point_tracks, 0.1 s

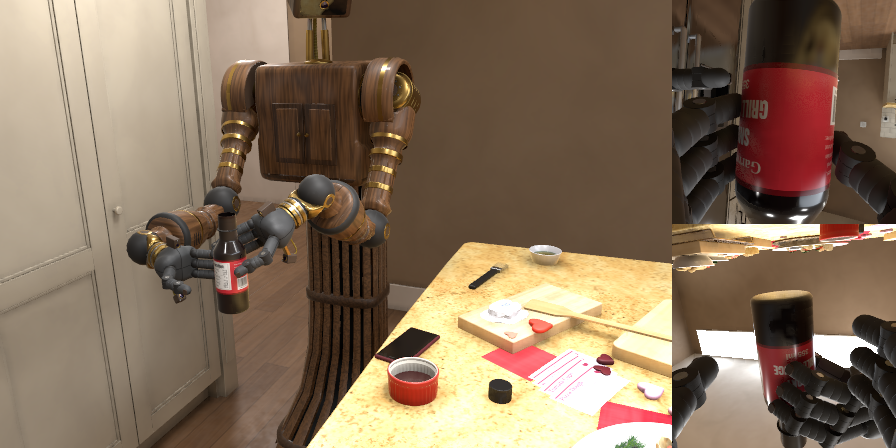R -252 111 1176, 74 25 -63, 67 -23 70, 90, tips 0 -55 145, 23 53 147, 0 53 147, -23 53 147. L -195 76 1113, -67 60 -44, 66 20 -72, 52, tips 0 36 145, 23 -33 146, 0 -34 147, -23 -31 146. Camera 597, -3 -96 -29
0: (172.5, 261.6, 1.251)
1: (183.2, 288.1, 1.138)
2: (229.4, 271.4, 1.215)
3: (0.000, -0.055, 0.145)
4: (0.023, 0.053, 0.147)
5: (0.000, 0.053, 0.147)
6: (-0.023, 0.053, 0.147)
10: (276.1, 225.2, 1.166)
11: (240.9, 268.9, 1.087)
12: (220.3, 259.1, 1.139)
13: (0.000, 0.036, 0.145)
14: (0.023, -0.033, 0.146)
15: (0.000, -0.034, 0.147)
16: (-0.023, -0.031, 0.146)

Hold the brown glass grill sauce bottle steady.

0: (179.1, 264.6, 1.237)
1: (194.8, 290.2, 1.130)
2: (233.1, 276.1, 1.194)
3: (0.000, -0.047, 0.145)
4: (0.023, 0.041, 0.147)
5: (0.000, 0.041, 0.147)
6: (-0.023, 0.041, 0.147)
10: (276.1, 224.4, 1.166)
11: (238.7, 266.9, 1.093)
12: (222.4, 259.2, 1.134)
13: (0.000, 0.010, 0.138)
14: (0.023, -0.019, 0.143)
15: (0.000, -0.019, 0.144)
16: (-0.023, -0.019, 0.144)
